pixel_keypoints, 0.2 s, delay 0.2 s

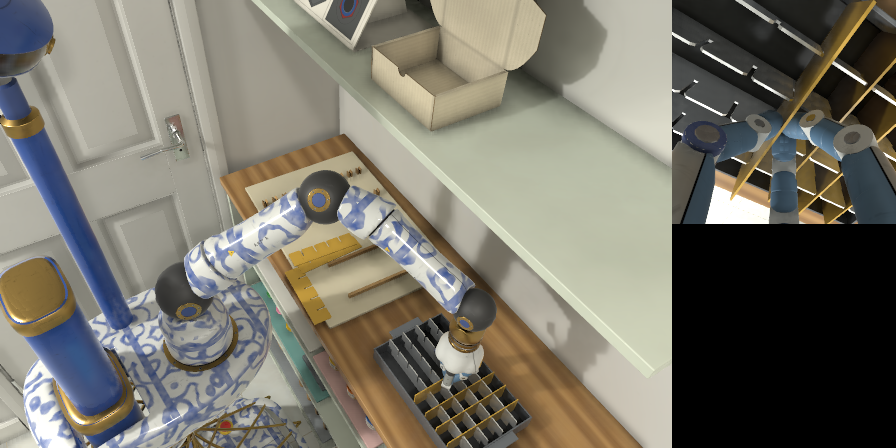R 237 314 1169, -1 66 75, 52 65 -56, 0, tips 0 -9 146, 5 3 146, -6 3 146. Base. Camera 1126, -1 -70 -72

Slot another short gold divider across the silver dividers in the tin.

R622686505608720506617737502t500516491i483489487m519489486 B500500500
